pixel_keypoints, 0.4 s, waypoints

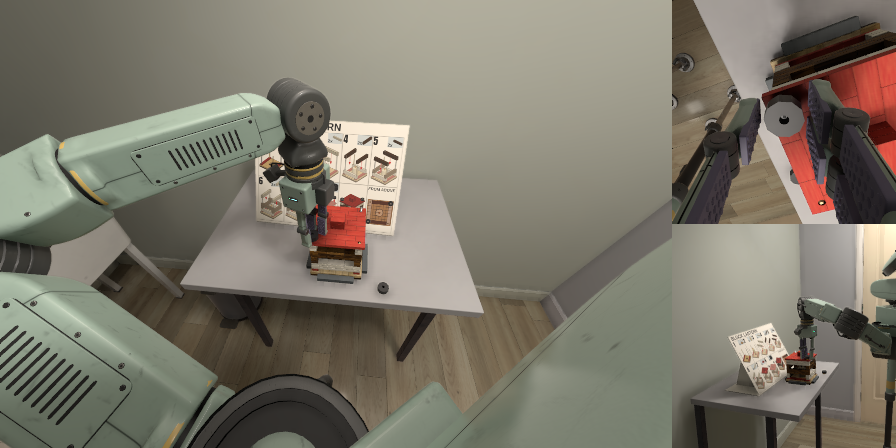R -51 18 495, 0 71 71, 44 -64 63, 32. Base. Head -30 45. Camera 1330, 0 -71 -71

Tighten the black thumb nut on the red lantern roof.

R470442500471521508480502492 E501500
